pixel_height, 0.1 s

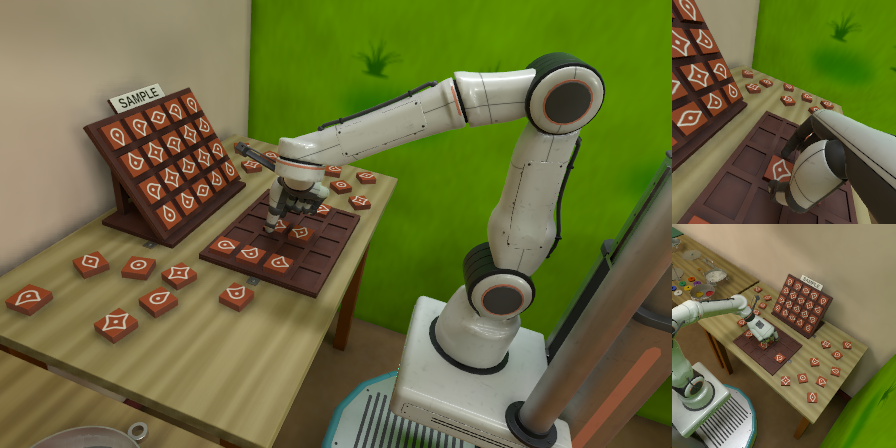R -62 556 844, -27 96 11, 31 -3 95, 29, tips 22 33 176, 21 103 178, 9 64 89, -15 61 79, -31 59 72. Base. Camera 602, 8 55 83, 99 -14 0

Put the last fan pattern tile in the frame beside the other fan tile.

R272211068500496498506t500495500i500503500m500499506r500498504l501498503
